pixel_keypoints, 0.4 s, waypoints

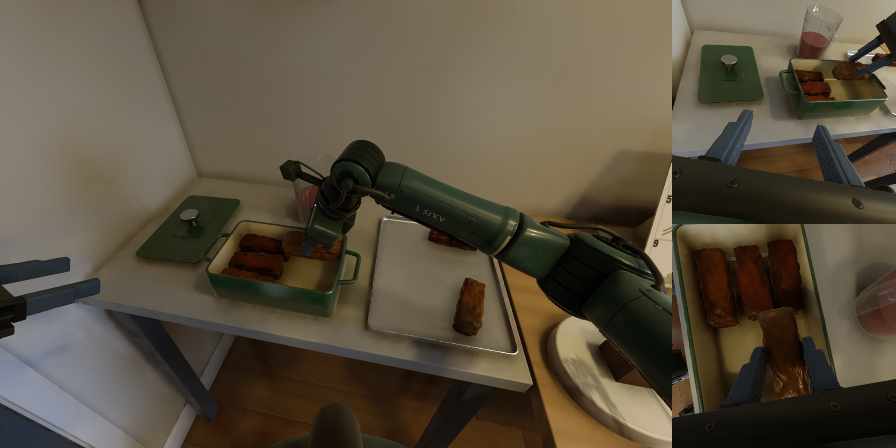R -53 29 564, -40 50 77, 19 -78 60, 39. L -353 70 398, 43 -11 90, 87 32 -38, 65. Base. Head 0 40. Camera 1268, 0 -77 -64

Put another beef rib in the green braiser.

R496499541473548565477515539 L113625499 B500500500
